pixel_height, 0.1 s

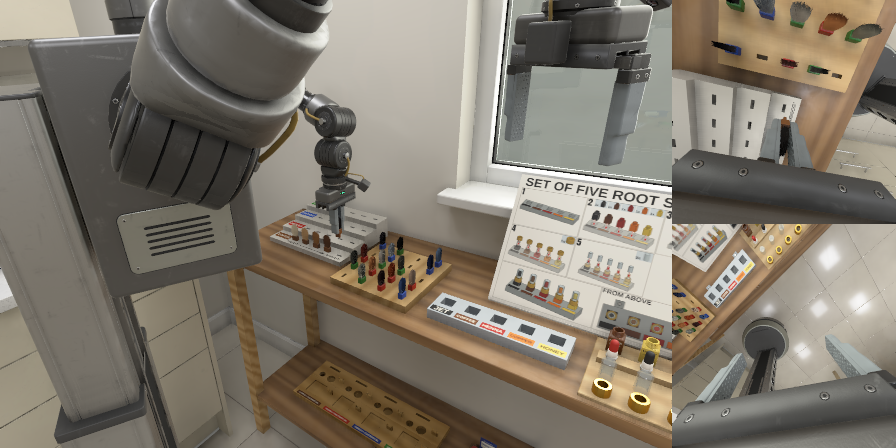R 226 113 436, 0 100 0, 38 0 -92, 110. L -23 480 1041, 0 100 0, -65 0 -76, 11. Base. Camera 584, -2 41 91, 100 6 0

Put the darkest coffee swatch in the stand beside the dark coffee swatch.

R557138471 L337232089500500500489 B500500500
